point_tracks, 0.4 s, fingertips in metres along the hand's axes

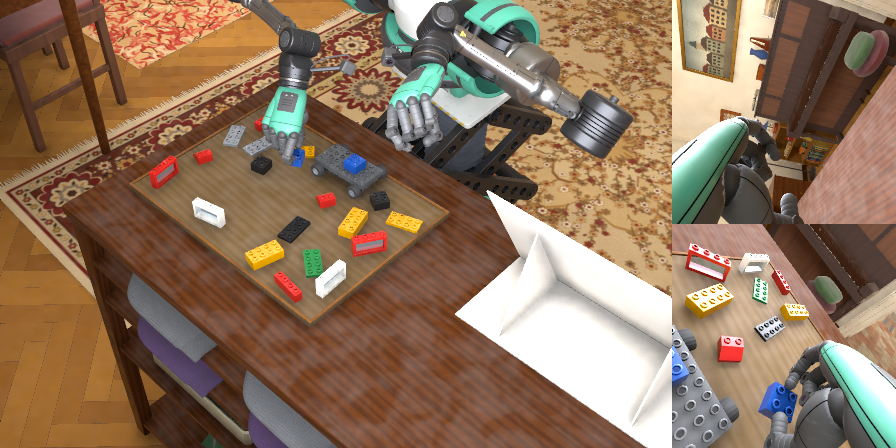R -82 -134 1676, 0 72 69, -27 67 -69, 15, tips 17 25 107, 17 67 108, 6 44 64, -9 41 57, -22 41 52. L 134 -116 1355, 24 97 7, 67 -22 71, 24, tips 16 -20 106, 17 -74 107, 6 -44 75, -10 -40 66, -21 -39 60. Base. Camera 1969, -1 -71 -70
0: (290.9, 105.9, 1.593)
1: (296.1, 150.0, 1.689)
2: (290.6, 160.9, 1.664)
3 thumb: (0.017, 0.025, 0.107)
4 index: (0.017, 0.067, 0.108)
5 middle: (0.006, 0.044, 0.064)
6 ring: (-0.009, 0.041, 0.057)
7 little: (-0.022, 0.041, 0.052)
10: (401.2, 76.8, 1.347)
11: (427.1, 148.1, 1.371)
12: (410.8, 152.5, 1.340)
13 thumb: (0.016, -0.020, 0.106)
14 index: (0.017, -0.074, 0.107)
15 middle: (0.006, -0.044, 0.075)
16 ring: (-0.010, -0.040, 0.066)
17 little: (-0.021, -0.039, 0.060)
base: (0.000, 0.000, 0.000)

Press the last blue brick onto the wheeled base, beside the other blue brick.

0: (320.2, 95.6, 1.588)
1: (323.5, 142.9, 1.678)
2: (317.8, 148.4, 1.665)
3 thumb: (0.017, 0.031, 0.104)
4 index: (0.018, 0.060, 0.106)
5 middle: (0.006, 0.045, 0.063)
6 ring: (-0.010, 0.042, 0.056)
7 little: (-0.021, 0.042, 0.051)
10: (401.2, 77.0, 1.347)
11: (427.1, 148.2, 1.371)
12: (410.7, 152.7, 1.340)
